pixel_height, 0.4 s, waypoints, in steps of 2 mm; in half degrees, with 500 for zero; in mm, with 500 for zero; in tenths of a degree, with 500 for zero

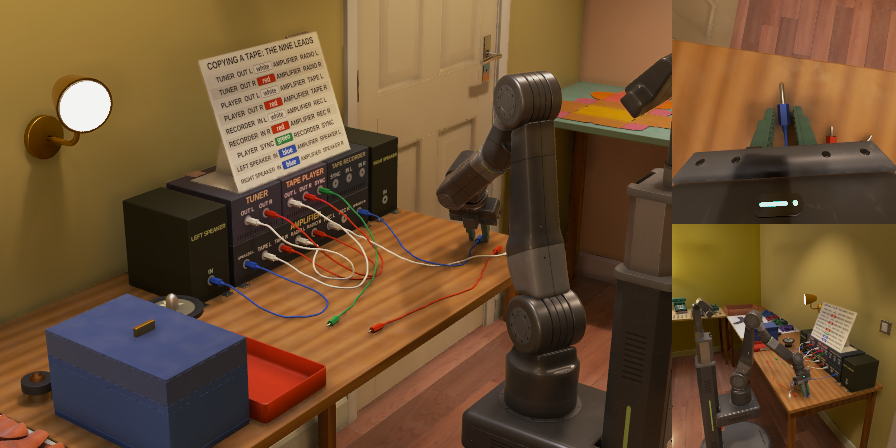R 333 920 2343, 20 87 46, 92 0 -40, 23. Base. Camera 1738, 0 35 94, 100 1 0

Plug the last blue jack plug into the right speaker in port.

R478235409500500500477 B500500500
